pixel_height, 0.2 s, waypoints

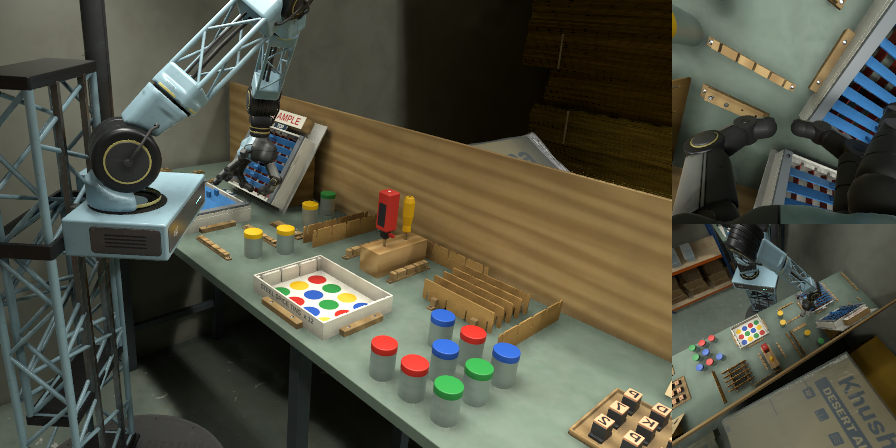R -214 555 1639, -5 100 -3, -92 -4 40, 17, tips 0 -21 158, 30 125 157, 0 19 160, -30 125 157. Base. Camera 672, 2 37 93, 100 -6 0

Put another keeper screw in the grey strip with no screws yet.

R272194117498482501501t500500500i500500500m500500500r500500500 B500500500
